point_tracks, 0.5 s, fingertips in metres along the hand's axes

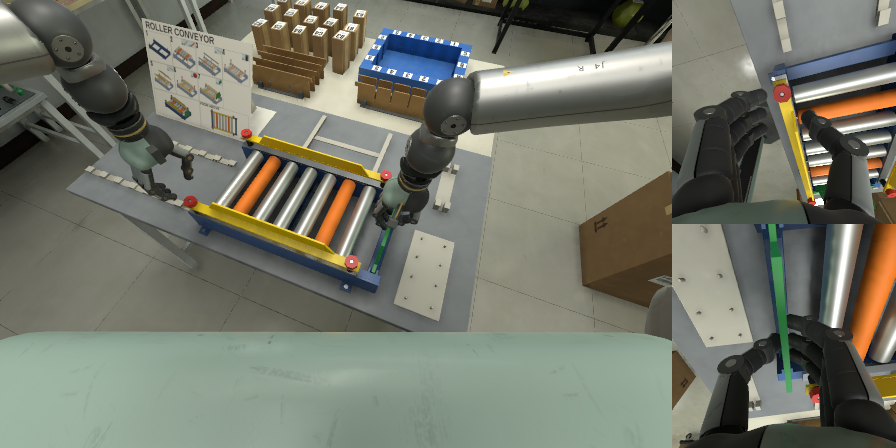R 136 -11 635, -7 47 88, -92 -37 12, 2, tips 0 -10 145, 23 10 147, 0 10 146, -23 10 146. L -370 -97 610, 0 49 87, 65 -66 38, 40, tips 0 30 145, 23 -28 147, 0 -28 147, -23 -27 147. Base. Head 0 60. Camera 679, 0 -50 -87
0: (406.9, 189.2, 0.529)
1: (395.8, 220.1, 0.633)
2: (387.0, 216.6, 0.636)
3 thumb: (0.000, -0.010, 0.145)
4 index: (0.023, 0.010, 0.147)
5 middle: (0.000, 0.010, 0.146)
6 ring: (-0.023, 0.010, 0.146)
10: (141.9, 141.5, 0.506)
11: (186.1, 173.4, 0.621)
12: (163.4, 189.0, 0.599)
13 thumb: (0.000, 0.030, 0.145)
14 index: (0.023, -0.028, 0.147)
15 middle: (0.000, -0.028, 0.147)
16 ring: (-0.023, -0.027, 0.147)
base: (0.000, 0.000, 0.000)
head: (0.002, 1.047)

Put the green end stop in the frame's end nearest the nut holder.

0: (406.0, 190.6, 0.532)
1: (395.6, 221.3, 0.636)
2: (385.8, 217.4, 0.639)
3 thumb: (0.000, -0.011, 0.145)
4 index: (0.023, 0.011, 0.146)
5 middle: (0.000, 0.012, 0.146)
6 ring: (-0.023, 0.012, 0.146)
10: (141.9, 141.5, 0.506)
11: (186.0, 173.5, 0.621)
12: (163.5, 188.9, 0.599)
14 index: (0.023, -0.027, 0.147)
